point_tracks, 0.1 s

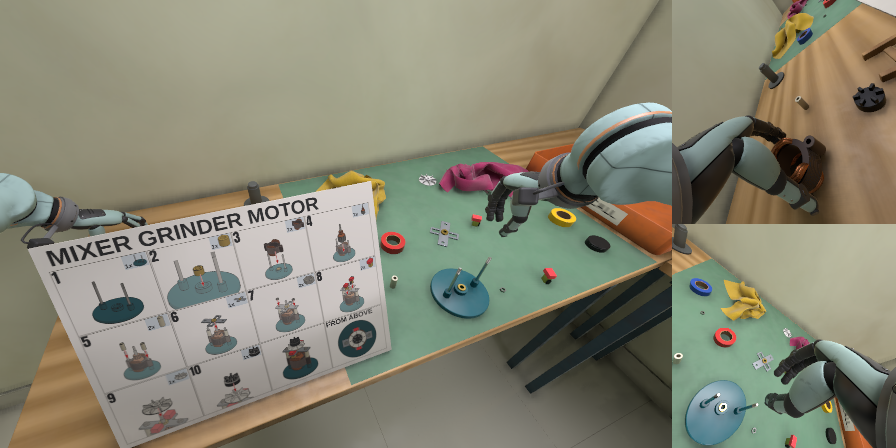R 265 -2 453, -2 73 68, 3 -68 73, 22, tips 12 22 104, 20 57 105, 5 57 105. L -465 46 619, -1 73 69, -63 53 -57, 80, tips 13 7 104, 20 -85 105, 6 -86 105. Base. Camera 506, 2 -73 -69
0: (537.0, 155.3, 0.370)
1: (504.4, 230.9, 0.437)
2: (494.1, 213.1, 0.468)
3: (0.012, 0.022, 0.104)
4: (0.020, 0.057, 0.105)
5: (0.005, 0.057, 0.105)
10: (92.8, 201.4, 0.537)
11: (99.5, 257.4, 0.591)
12: (147.3, 231.4, 0.648)
13: (0.013, 0.007, 0.104)
14: (0.020, -0.085, 0.105)
15: (0.006, -0.086, 0.105)
base: (0.000, 0.000, 0.000)

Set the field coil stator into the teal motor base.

0: (537.0, 155.3, 0.370)
1: (504.4, 231.0, 0.437)
2: (494.1, 213.1, 0.468)
3: (0.012, 0.021, 0.104)
10: (93.5, 201.9, 0.539)
11: (100.0, 257.7, 0.593)
12: (147.6, 231.8, 0.650)
